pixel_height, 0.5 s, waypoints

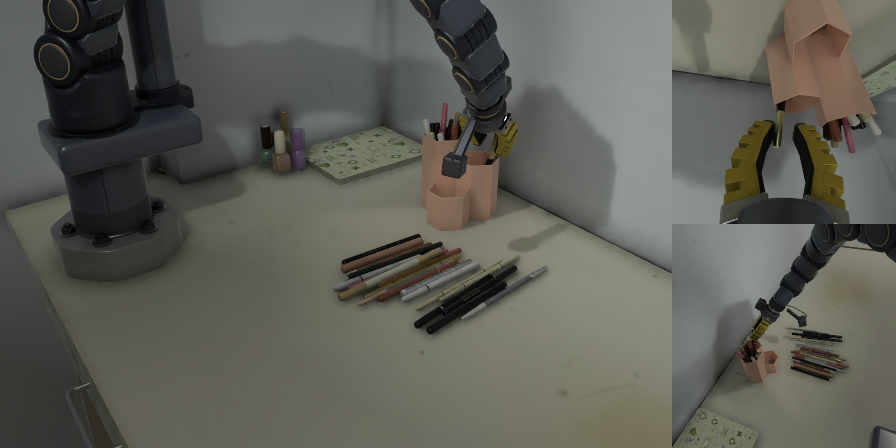R 191 377 928, 22 75 63, -81 -22 55, 21. Camera 501, -2 47 88, 100 4 0

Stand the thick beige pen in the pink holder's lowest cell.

R487119164500500500509
